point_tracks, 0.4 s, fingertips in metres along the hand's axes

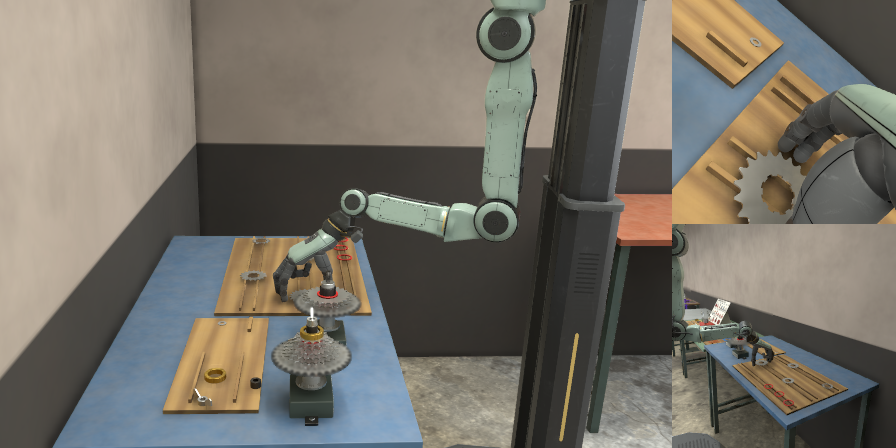R -76 175 1608, -3 96 28, -99 1 -14, 91, tips 19 1 149, 30 111 150, 8 111 149, -13 48 80. Base. Camera 678, 2 -95 -30
0: (305.5, 247.2, 1.574)
1: (326.5, 291.7, 1.615)
2: (282.8, 292.8, 1.600)
3 thumb: (0.019, 0.001, 0.149)
4 index: (0.030, 0.111, 0.150)
5 middle: (0.008, 0.111, 0.149)
6 ring: (-0.013, 0.048, 0.080)
base: (0.000, 0.000, 0.000)

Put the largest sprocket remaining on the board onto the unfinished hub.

0: (305.5, 247.7, 1.574)
1: (324.0, 292.2, 1.615)
2: (285.8, 293.3, 1.601)
3 thumb: (0.019, 0.009, 0.149)
4 index: (0.030, 0.102, 0.150)
5 middle: (0.008, 0.102, 0.149)
